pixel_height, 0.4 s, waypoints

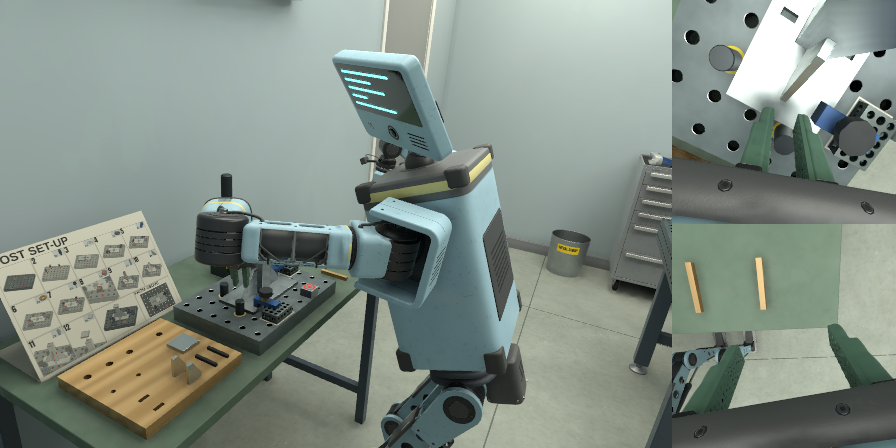R 178 515 1610, -14 99 4, 33 1 95, 79. L -224 625 1161, 4 98 21, 98 0 -20, 20. Base. Camera 719, 2 35 94, 100 -6 0

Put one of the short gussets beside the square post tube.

R375201205500500500500 L230287098504441500500 B500500500
